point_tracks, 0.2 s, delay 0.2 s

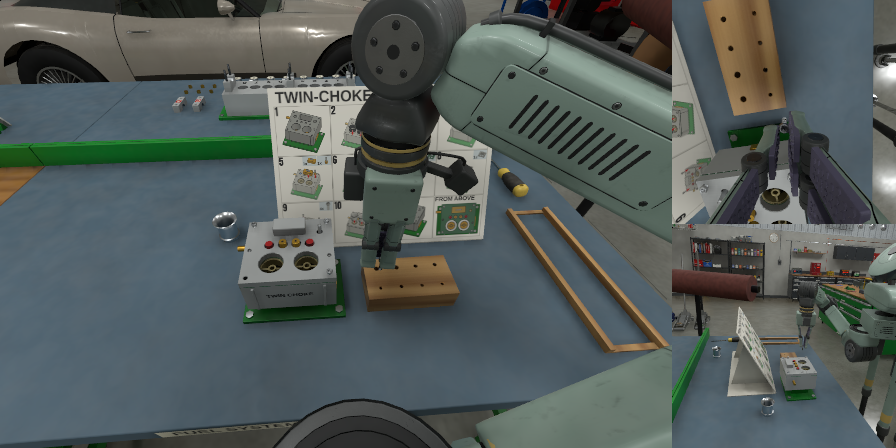R 57 38 388, 1 71 71, -9 70 -71, 8. Base. Head 13 45. Camera 1315, 0 -71 -70
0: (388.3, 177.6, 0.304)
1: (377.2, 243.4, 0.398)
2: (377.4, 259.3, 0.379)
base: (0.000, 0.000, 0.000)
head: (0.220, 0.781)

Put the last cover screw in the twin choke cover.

0: (351.3, 174.1, 0.290)
1: (343.4, 244.7, 0.383)
2: (352.4, 258.4, 0.366)
